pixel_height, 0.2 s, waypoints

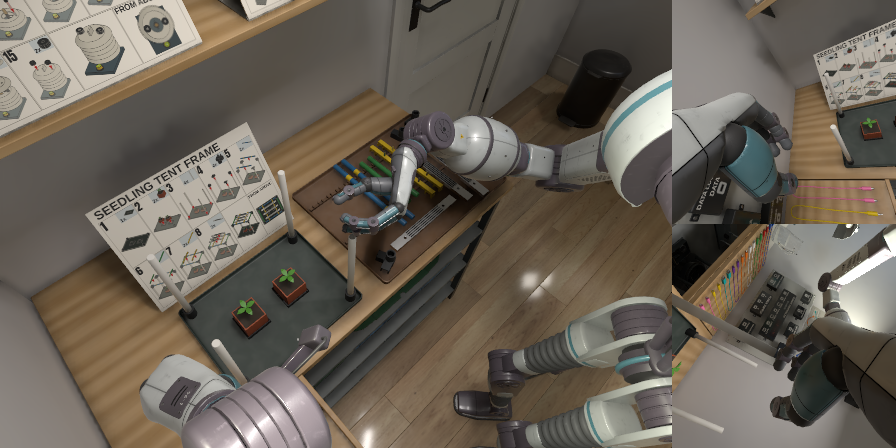R 12 686 507, -96 7 -28, 28 -2 -96, 37, tips 21 30 153, 39 89 155, 9 86 154. L -159 567 113, 0 100 0, 92 0 -40, 36, tips 21 -30 153, 34 -86 155, 9 -86 154. Base. Camera 1003, -1 82 57, 100 1 0

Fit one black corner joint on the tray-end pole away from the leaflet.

R340201306503501483499t500500500i495497500m500500500 L212409435500500500499t500500500i500500499m500500500 B500500500
